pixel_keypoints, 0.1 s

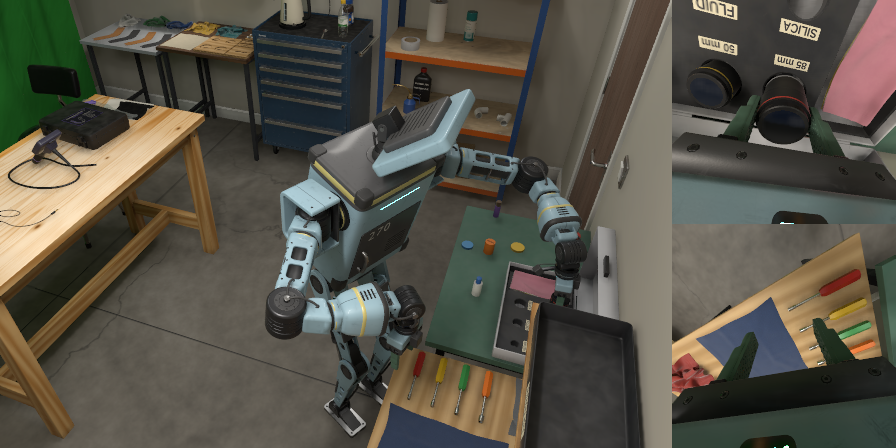R 183 361 1475, 1 78 63, 59 -51 62, 70. L 720 250 1732, 8 79 60, 36 -59 72, 58. Base. Camera 2192, 0 -77 -63

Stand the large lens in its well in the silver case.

R568651500 L726574501720604499718625503 B500500500
